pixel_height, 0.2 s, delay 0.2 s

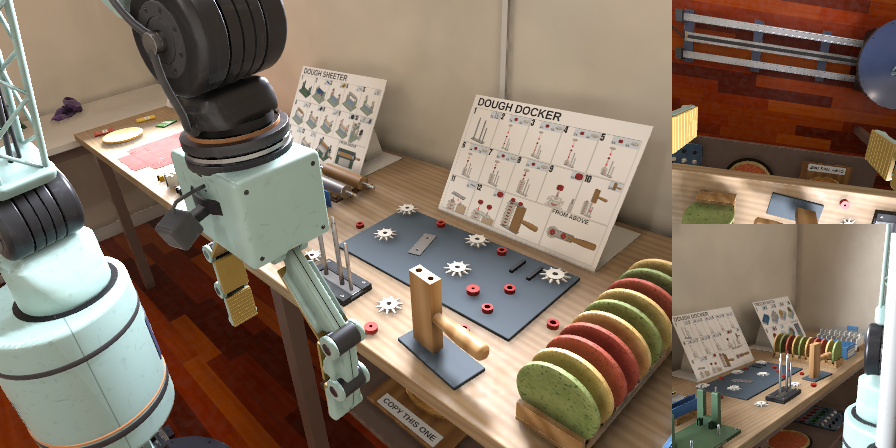R -101 391 404, 0 100 0, -64 0 77, 176. Camera 672, -6 50 87, 99 13 0

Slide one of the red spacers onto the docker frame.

R294383243
